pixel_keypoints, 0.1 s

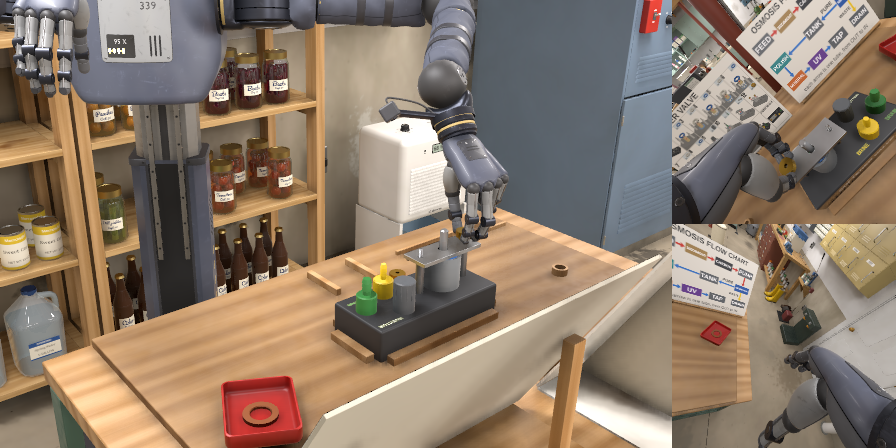R -340 -192 997, 0 92 40, 4 40 -92, 96, tips 15 -12 123, 21 106 124, 4 106 125, -13 107 122, -28 104 102. L 192 8 1153, 0 92 40, -43 -36 83, 18, tips 16 -30 124, 24 -62 126, 7 -63 125, -10 -42 57, -22 -41 51. Base. Camera 1445, 0 -92 -40

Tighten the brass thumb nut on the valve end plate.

R223137500t500500500 L633392500625502496629512505t501483495i498510497m500508497r500499499l500500500 B500500500
